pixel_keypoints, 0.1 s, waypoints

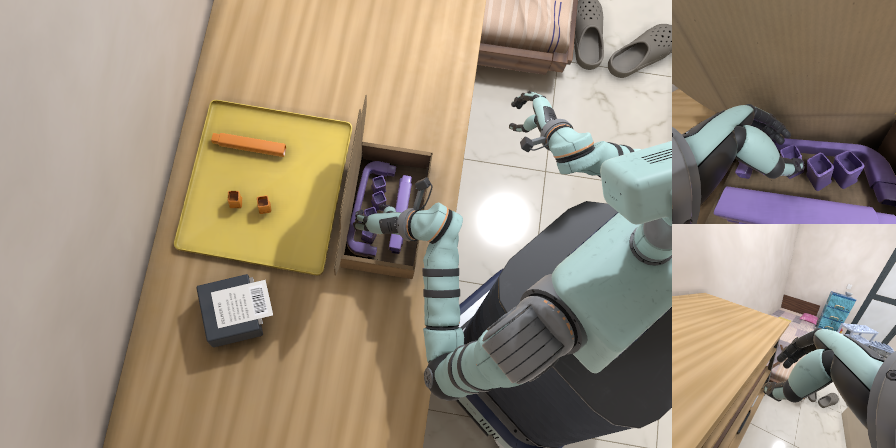R 373 -226 1778, -49 2 87, 20 -97 14, 33, tips 13 16 104, 18 62 105, 4 62 105. L 76 -27 1814, -17 -29 94, 95 -32 8, 33, tips 12 -17 104, 17 -62 105, 3 -63 106. Base. Camera 2567, -2 -30 -95

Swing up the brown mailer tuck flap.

R720324500675357500680316500t500500500i500500500m500500500 L554491480553462481529474481t500500500i500501500m500501500 B500500499
